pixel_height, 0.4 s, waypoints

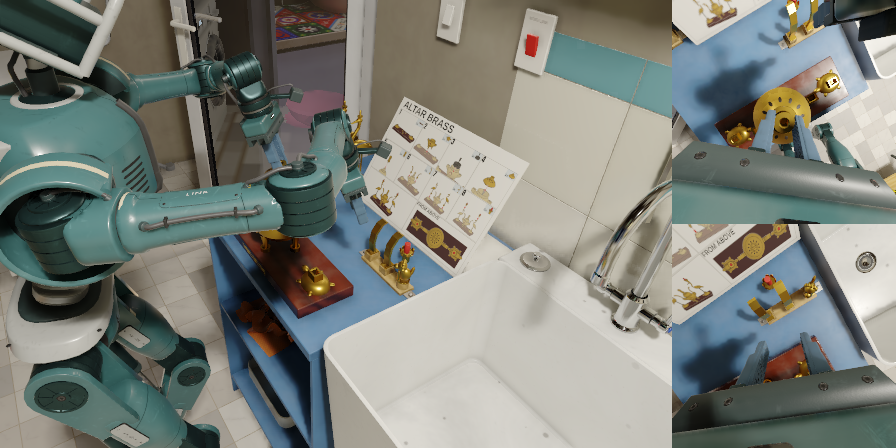R 59 605 879, 29 95 10, 25 2 -97, 45. L -111 542 961, 31 95 -5, -18 1 -98, 25. Base. Camera 786, 1 59 81, 100 -2 0

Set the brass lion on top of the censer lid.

R386230147498537504500 L276178210499504500477 B500500500
